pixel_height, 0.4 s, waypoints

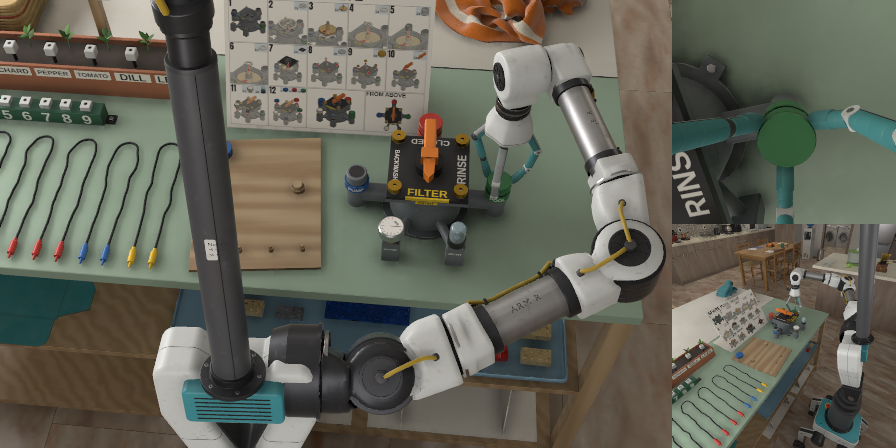R 275 1322 1018, 1 100 1, 67 0 -74, 41, tips 0 -25 199, 24 15 199, -23 15 199. Base. Camera 1411, -2 82 57, 100 2 0

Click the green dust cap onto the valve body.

R498179092500500500486t500518495i474485491m526483491 B500500500
